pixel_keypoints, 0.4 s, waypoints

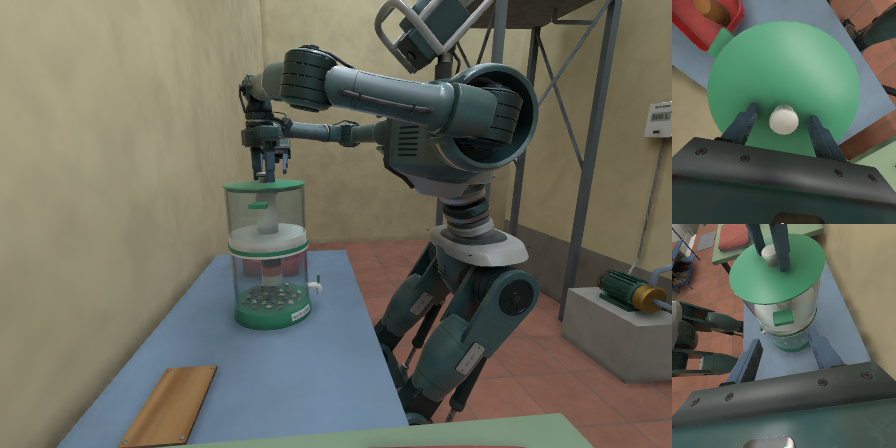R -198 -168 1003, 8 80 -60, -100 4 -8, 64. L -184 -121 821, 2 97 23, 58 18 -80, 70. Base. Camera 441, -2 -97 -23

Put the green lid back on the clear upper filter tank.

R437380500 L423317450
